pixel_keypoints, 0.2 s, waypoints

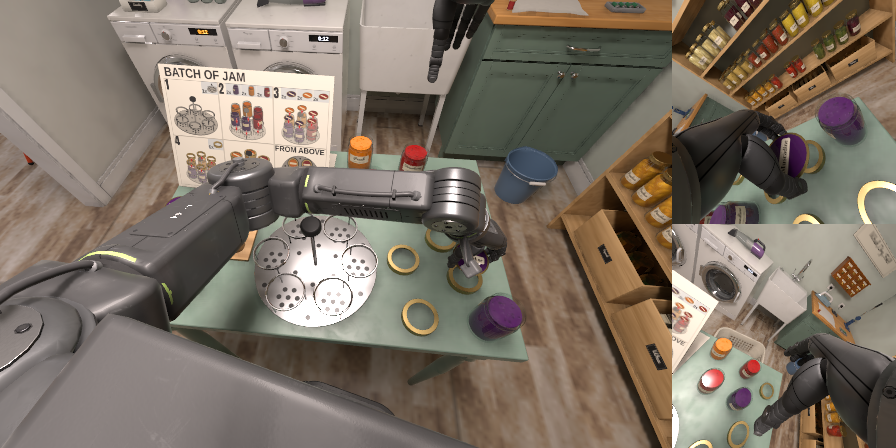R 142 -234 400, 0 57 82, 30 -78 54, 81, tips 13 -10 103, 18 89 104, 3 90 105, -11 90 102, -24 88 86. L 243 64 516, -1 57 82, -97 18 -14, 58, tips 13 -4 104, 20 -75 105, 5 -74 105, -8 -34 55, -18 -33 49. Base. Camera 600, 0 -57 -82

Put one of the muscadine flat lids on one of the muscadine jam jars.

R632106499595276500603227500 L713529422651589439688576436t500498500i500501500m500500500r500500500l500500500
